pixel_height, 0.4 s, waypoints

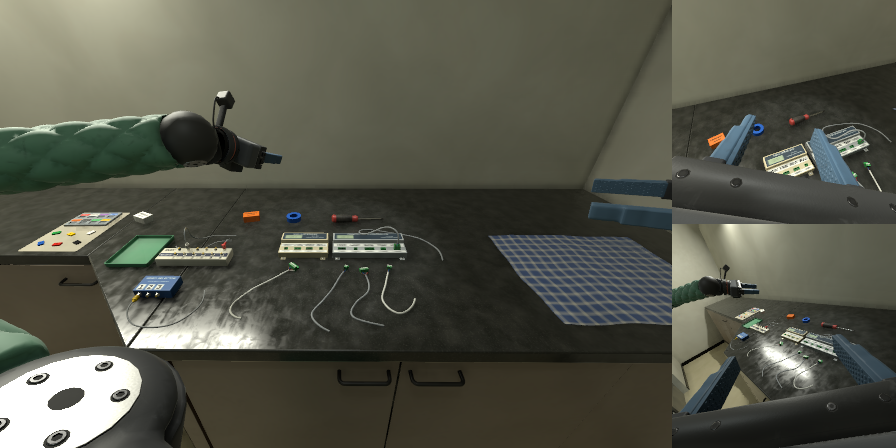R 370 159 348, -75 18 64, 66 2 75, 110. L -170 179 643, 35 35 87, 87 22 -44, 66. Camera 540, 0 50 87, 100 0 0

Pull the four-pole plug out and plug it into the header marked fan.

R601196382500500500500 L324185272464477499468
